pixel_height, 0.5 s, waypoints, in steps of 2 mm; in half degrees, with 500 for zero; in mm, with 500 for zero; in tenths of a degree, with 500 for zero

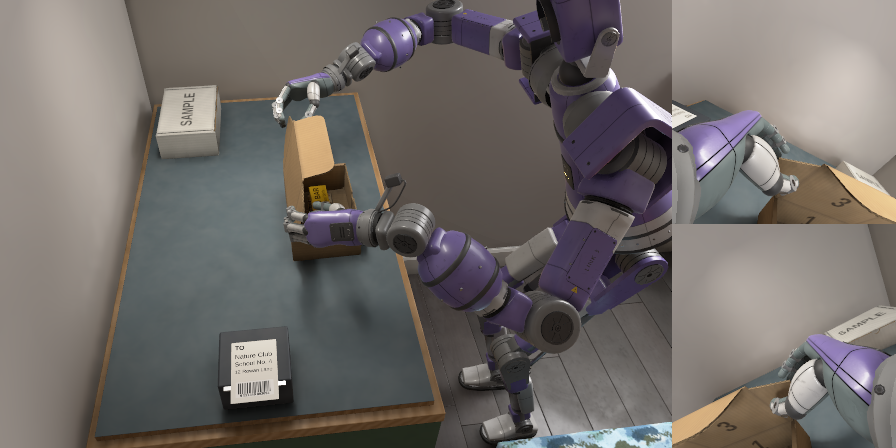R -96 734 1114, -23 40 -89, -97 -7 21, 32, tips 15 23 124, 21 70 125, 4 71 125, -13 71 122. L -56 734 810, -45 40 80, 88 7 46, 36, tips 15 -21 125, 21 -72 125, 4 -72 126, -12 -72 122. Base. Camera 1796, 0 69 72, 100 0 0

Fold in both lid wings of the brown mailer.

R289125527500500500499t500501500i500499500m501500500r500498500 L301207528500500500496t500498499i500502500m500502500r500502500 B500500500
